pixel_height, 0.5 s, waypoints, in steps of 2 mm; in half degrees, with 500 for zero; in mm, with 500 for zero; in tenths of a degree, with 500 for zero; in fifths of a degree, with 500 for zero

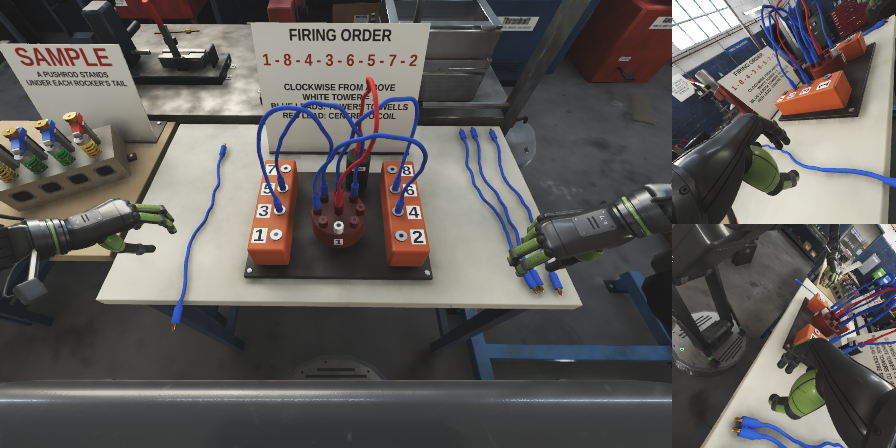R 354 455 204, 0 100 0, -100 0 -1, 40, tips 15 19 124, 24 75 126, 6 75 125, -10 40 66, -21 39 60. L -354 485 280, 28 93 23, -66 36 -65, 40, tips 15 -19 124, 23 -74 125, 7 -74 125, -10 -40 66, -21 -39 60. Base. Head 0 57. Camera 1428, 0 84 54, 100 0 0

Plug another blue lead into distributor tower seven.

R536265486500500500501t500499500i500500500m500500500r500500499l500500500 L153285466492559529501t500501500i500500500m500500500r500500500l501500499 B500500500
